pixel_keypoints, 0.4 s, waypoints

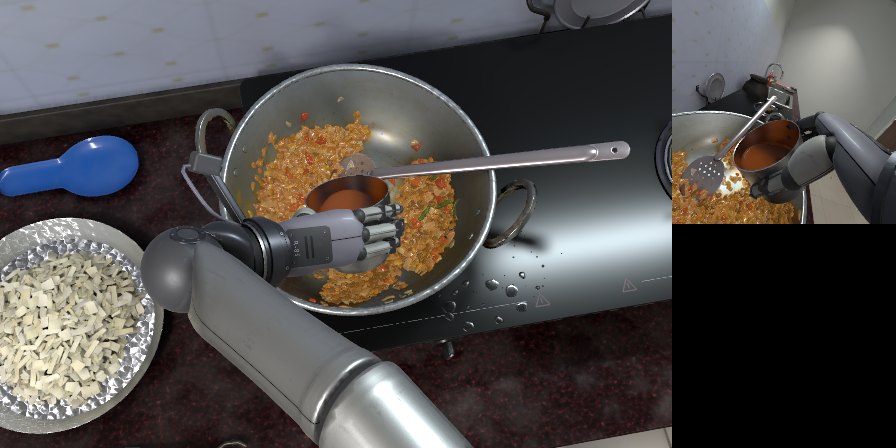R 14 -7 721, 26 -15 95, 96 -5 -27, 79, tips 12 -7 104, 17 87 105, 3 82 105, -11 81 103. Camera 1000, -1 -36 -93

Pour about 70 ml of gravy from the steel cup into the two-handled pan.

R478514499474492497552484502t501531501i500486503m501491500r500496500
